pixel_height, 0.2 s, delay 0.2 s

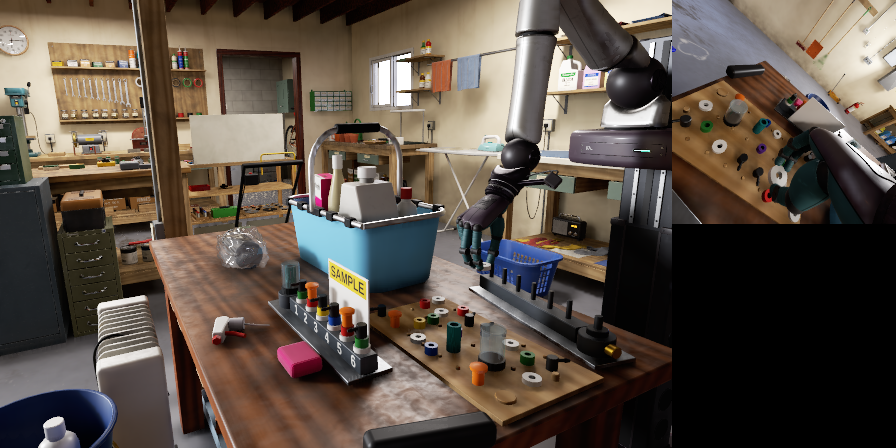R 292 292 886, 0 100 0, -87 0 -49, 23, tips 15 24 125, 24 62 125, 7 62 125, -10 40 58, -21 40 53. Base. Camera 435, -1 22 97, 100 3 0

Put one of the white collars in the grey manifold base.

R541264146500476500485t501515496i499492497m500494498r499501499l500501499 B500500500
